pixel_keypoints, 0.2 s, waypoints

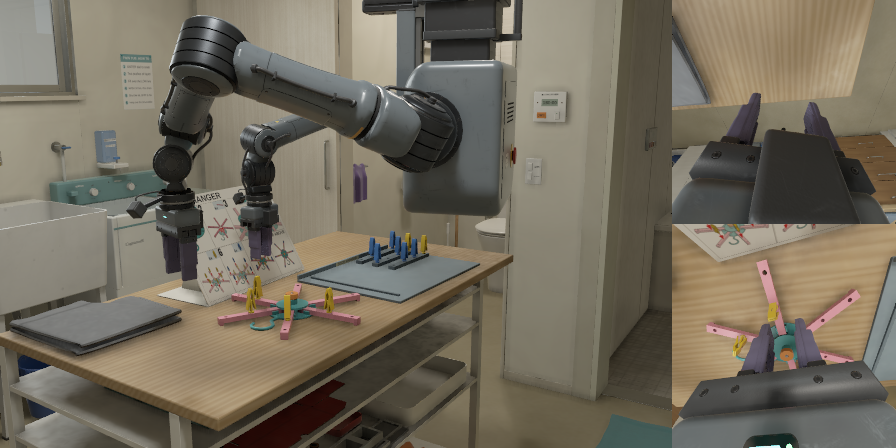R -193 73 1713, 1 98 20, 57 -17 80, 30. L -298 89 1284, 2 98 20, 62 15 -77, 59. Base. Camera 542, -1 -98 -20

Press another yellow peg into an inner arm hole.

R431450516425521515441515516 L341476500355573500336561500
